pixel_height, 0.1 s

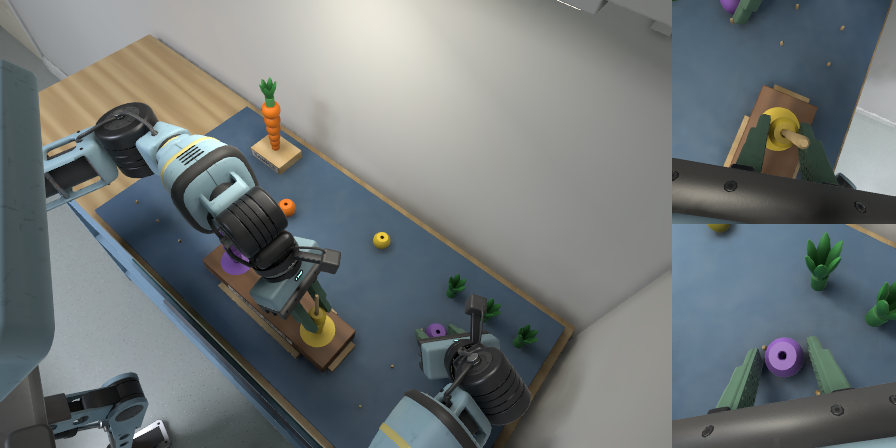R 193 744 261, -9 80 59, 99 0 15, 48. L -14 666 263, 40 88 -25, -52 -1 -85, 29. Base. Camera 774, 2 84 55, 100 -3 0

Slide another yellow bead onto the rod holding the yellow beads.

R436333030 L316314108500500500498 B500500500
